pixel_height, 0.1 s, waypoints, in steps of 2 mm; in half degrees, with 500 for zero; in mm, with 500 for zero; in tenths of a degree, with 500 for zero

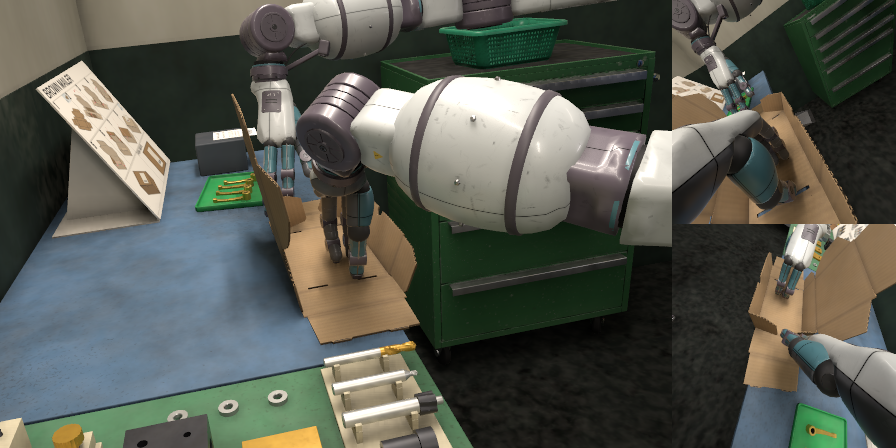R -112 328 1078, 4 93 37, -11 37 -92, 35, tips 72 128 92, 37 177 120, 6 189 125. L -10 371 779, 0 100 1, 23 1 -97, 38, tips 21 -29 153, 30 -87 154, 6 -87 154. Base. Camera 1243, -3 38 92, 100 9 0

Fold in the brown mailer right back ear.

R293171459500501499499i501500499m499500500 L351262431500499499505t500502500i500495501m500500500 B501500500
